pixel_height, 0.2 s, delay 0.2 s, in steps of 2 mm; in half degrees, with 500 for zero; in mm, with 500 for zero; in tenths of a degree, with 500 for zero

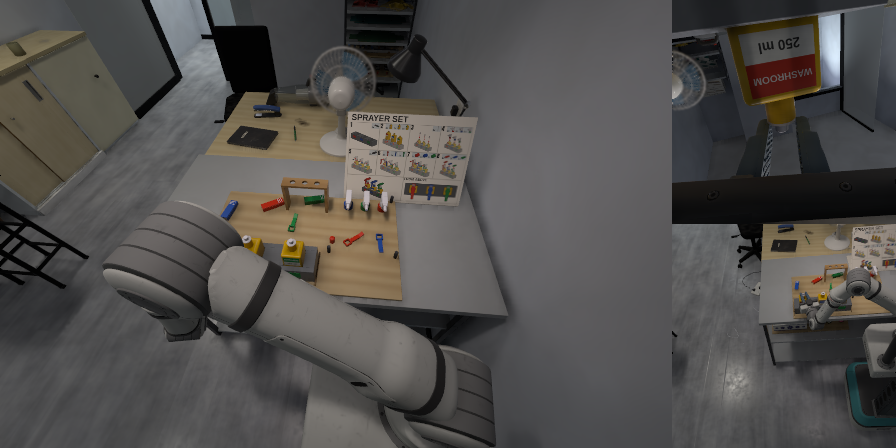R -355 553 403, -18 -4 98, -98 -5 -18, 21. Base. Camera 1489, 0 78 63, 100 0 0

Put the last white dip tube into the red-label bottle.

R198232474499501500501 B500500500
